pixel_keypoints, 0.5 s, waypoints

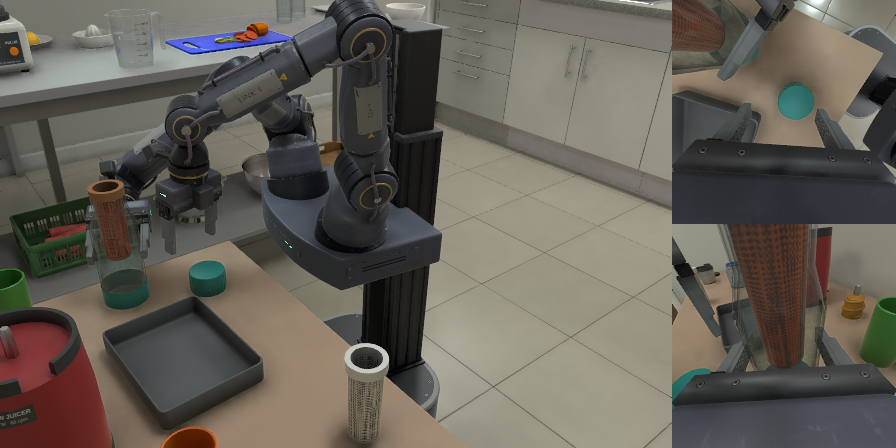R -387 52 1053, 23 64 -73, -97 11 -21, 79. L -263 24 1080, -9 86 50, 59 -35 72, 83. Base. Camera 659, 1 -88 -48

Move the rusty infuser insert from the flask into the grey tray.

R285479500308537499256546501 L320354417328433432291466415 B500500500
